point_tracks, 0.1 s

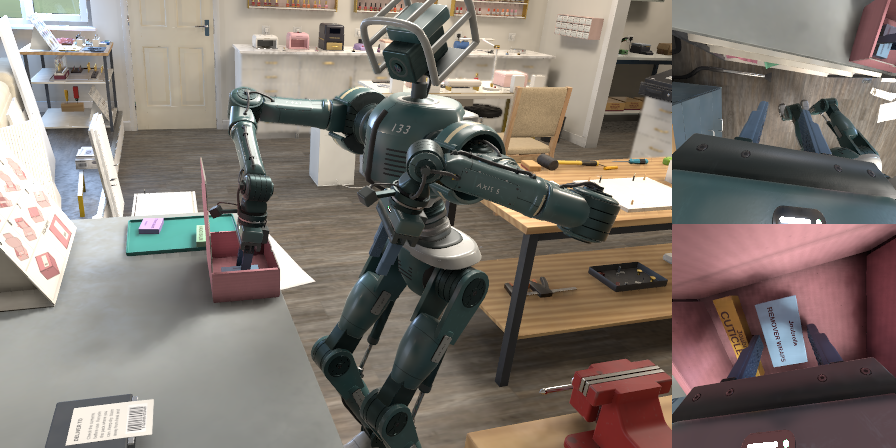R -227 108 1404, -21 92 33, -25 -38 89, 62. L 80 65 1065, -33 81 49, -18 -56 81, 44. Base. Camera 688, 5 -92 -39
0: (249.8, 222.2, 1.364)
1: (243.4, 275.4, 1.367)
2: (239.9, 260.3, 1.441)
10: (403.7, 204.4, 1.007)
11: (374.4, 247.8, 1.091)
12: (382.9, 269.0, 1.039)
base: (0.000, 0.000, 0.000)

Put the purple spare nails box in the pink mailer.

0: (249.7, 210.0, 1.352)
1: (243.3, 263.7, 1.355)
2: (239.7, 249.1, 1.428)
